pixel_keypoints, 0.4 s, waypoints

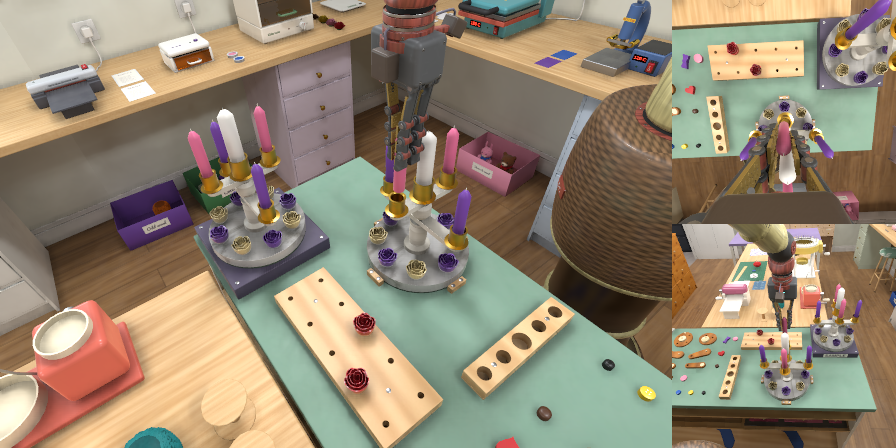R 101 -114 607, 6 72 69, -57 -55 62, 18. Camera 639, -7 -71 -70

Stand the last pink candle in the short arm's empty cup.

R566291518567405520555392512
